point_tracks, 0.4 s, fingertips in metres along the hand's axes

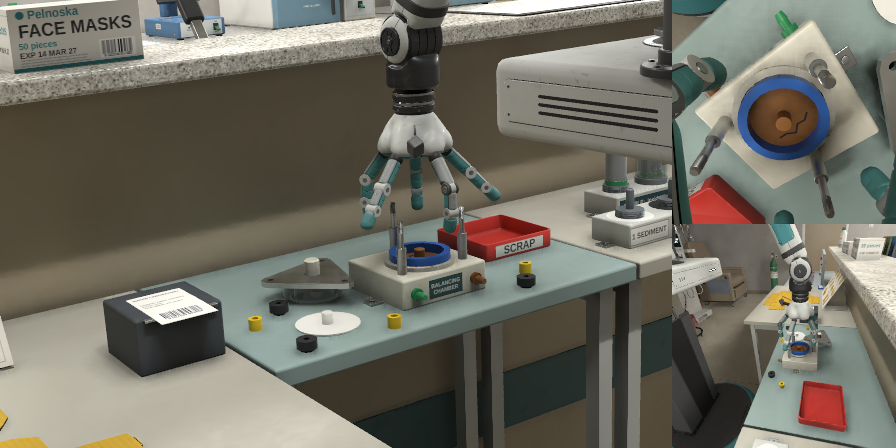R 118 -15 1608, 6 96 26, -54 -19 82, 127, tips 0 -73 147, 113 -37 129, 42 58 147, -42 57 147, -113 -37 129. Base. Camera 532, -6 -96 -26
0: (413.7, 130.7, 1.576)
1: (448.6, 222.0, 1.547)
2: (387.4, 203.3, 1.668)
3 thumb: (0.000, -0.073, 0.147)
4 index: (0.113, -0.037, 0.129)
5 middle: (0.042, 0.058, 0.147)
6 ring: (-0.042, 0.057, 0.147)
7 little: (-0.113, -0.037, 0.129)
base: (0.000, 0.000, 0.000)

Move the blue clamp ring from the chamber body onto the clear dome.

0: (414.8, 153.1, 1.584)
1: (445.0, 243.0, 1.564)
2: (392.3, 225.3, 1.668)
3 thumb: (0.000, -0.062, 0.147)
4 index: (0.113, -0.036, 0.129)
5 middle: (0.036, 0.049, 0.147)
6 ring: (-0.035, 0.049, 0.147)
7 little: (-0.113, -0.036, 0.129)
